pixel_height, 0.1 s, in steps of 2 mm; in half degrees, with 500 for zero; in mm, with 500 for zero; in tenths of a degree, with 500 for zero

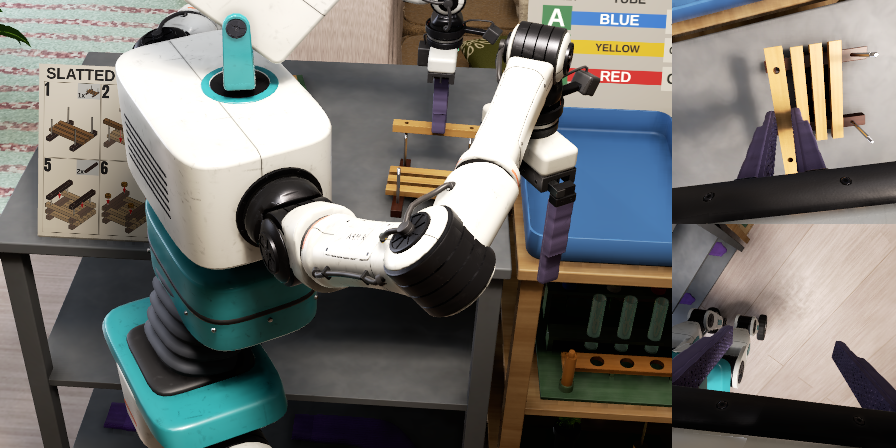R 222 846 1088, 0 100 0, 45 0 -89, 128. L 192 1094 1757, 0 100 0, -15 0 -99, 19. Base. Camera 2033, 0 60 80, 100 0 0

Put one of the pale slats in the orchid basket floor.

R514238593 L438124467500500500481 B500500500
